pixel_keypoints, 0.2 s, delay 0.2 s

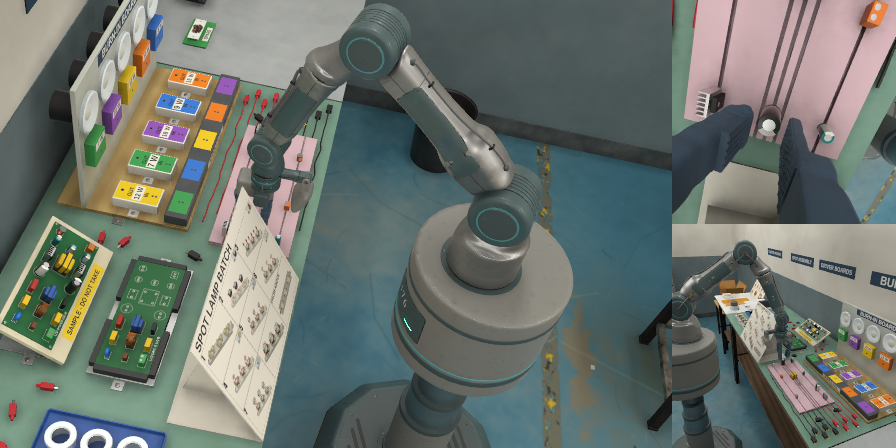R -177 -1 1968, -15 67 73, 98 20 1, 28. Base. Camera 1523, 15 -67 -73

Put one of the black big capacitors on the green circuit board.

R427457511 B500500500
